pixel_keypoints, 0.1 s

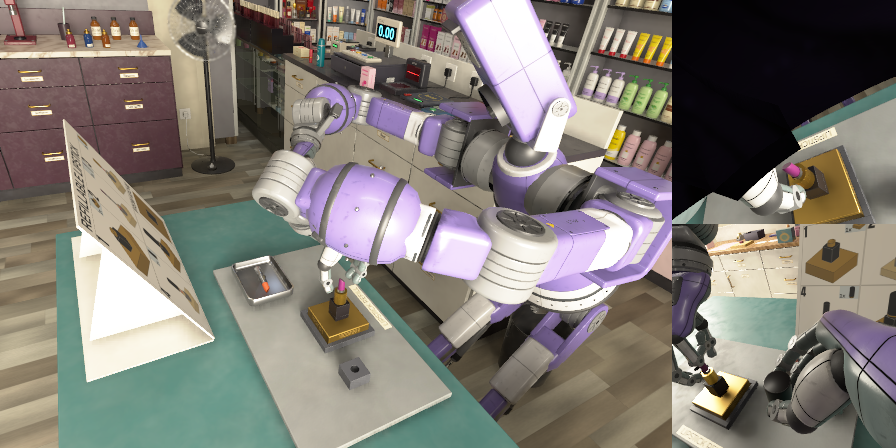R -50 -31 838, 38 92 -9, -78 27 -57, 18, tips 14 30 123, 25 63 125, 5 63 125, -10 43 56. L 9 92 717, -8 85 52, -77 28 -57, 37, tips 15 -21 124, 24 -72 125, 6 -72 125, -10 -40 66. Base. Camera 566, 8 -85 -52

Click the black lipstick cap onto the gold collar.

R450391500478472495468476505t504528489i497482493m501490496r500499501 L516467470497573472519555473t500500500i500500500m500500500r500500500 B500500500
